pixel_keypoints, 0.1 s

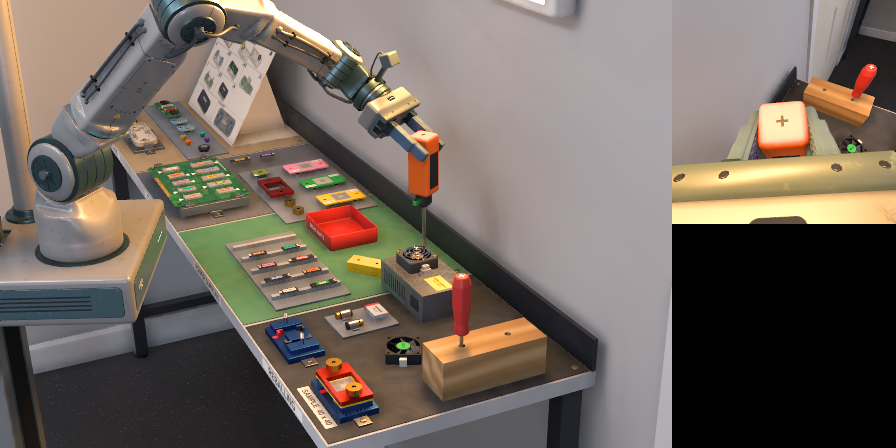R 160 -130 1819, 70 68 -22, -58 36 -73, 42. Base. Camera 943, -3 -91 -41

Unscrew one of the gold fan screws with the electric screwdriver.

R525318520582374524569388527 B500500500
